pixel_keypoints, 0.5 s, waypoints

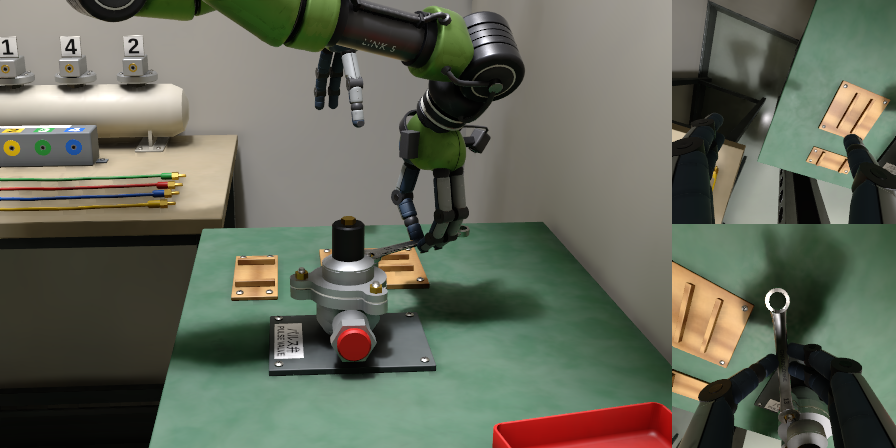R 108 15 1090, -4 96 28, 61 25 -75, 7, tips 0 -14 145, 12 11 146, -12 10 146. L 8 -177 1363, 0 95 31, 32 29 -90, 126, tips 0 75 145, 12 -73 147, -12 -74 147. Base. Camera 457, 0 -95 -32

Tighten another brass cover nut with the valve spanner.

R595372500582514497593520502t500521490i500484493m500482491 L504206500t500500500i500500500m500500500 B500500500
